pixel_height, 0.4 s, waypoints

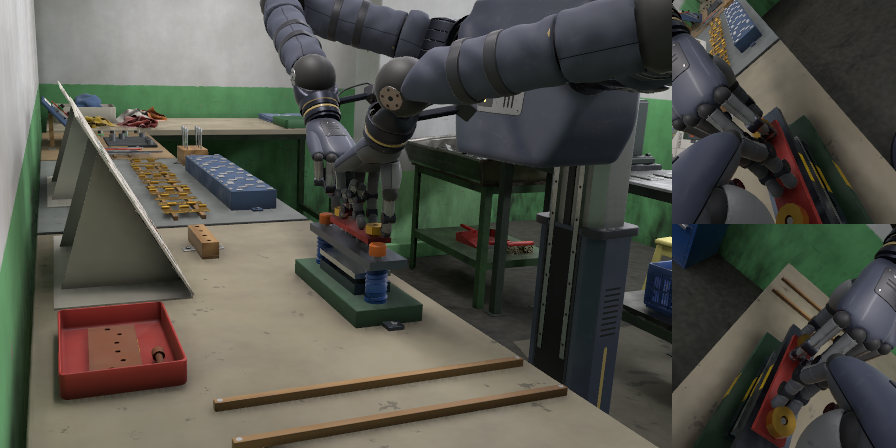R 16 227 1110, 0 100 0, 37 0 -93, 35, tips 15 24 124, 25 72 125, 7 75 127, -10 40 66, -22 39 59. L 62 228 999, 0 100 0, 37 0 -93, 36, tips 21 -20 125, 24 -70 125, 6 -70 125, -10 -40 66, -21 -39 59. Base. Camera 352, 1 23 97, 100 -3 0

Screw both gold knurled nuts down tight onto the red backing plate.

R342207123500491500495t500500500i499495499m500494499r500499500l500500500 L374224124500491501491t492490499i500501500m500500500r500500500l500500500 B500500499
